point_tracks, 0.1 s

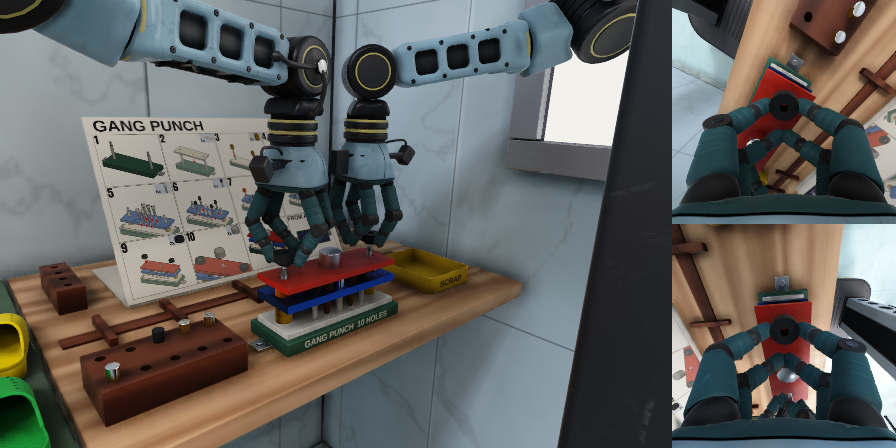R 35 17 648, -4 97 25, 61 22 -76, 21, tips 19 -18 130, 19 19 131, -19 5 127, -19 -5 127. L -56 33 578, -3 97 25, -94 -11 32, 21, tips 19 18 130, 19 -19 131, -19 -6 126, -19 4 126. Base. Camera 295, 3 -97 -25
0: (363.7, 150.1, 0.618)
1: (350.3, 231.6, 0.664)
2: (369.0, 238.5, 0.632)
3: (0.019, -0.018, 0.130)
4: (0.019, 0.019, 0.131)
5: (-0.019, 0.005, 0.127)
6: (-0.019, -0.005, 0.127)
10: (291.5, 154.4, 0.548)
11: (276.0, 247.2, 0.585)
12: (305.4, 251.5, 0.572)
13: (0.019, 0.018, 0.130)
14: (0.019, -0.019, 0.131)
15: (-0.019, -0.006, 0.126)
16: (-0.019, 0.004, 0.126)
base: (0.000, 0.000, 0.000)

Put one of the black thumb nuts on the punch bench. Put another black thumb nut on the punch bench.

0: (364.3, 143.9, 0.616)
1: (354.2, 227.2, 0.656)
2: (366.2, 231.4, 0.636)
3: (0.019, 0.004, 0.121)
4: (0.019, -0.016, 0.111)
5: (-0.019, -0.017, 0.113)
6: (-0.019, 0.016, 0.113)
10: (291.4, 147.1, 0.547)
11: (281.4, 241.4, 0.580)
12: (299.7, 244.0, 0.572)
13: (0.019, -0.005, 0.119)
14: (0.019, 0.018, 0.109)
15: (-0.019, 0.015, 0.112)
16: (-0.019, -0.016, 0.112)
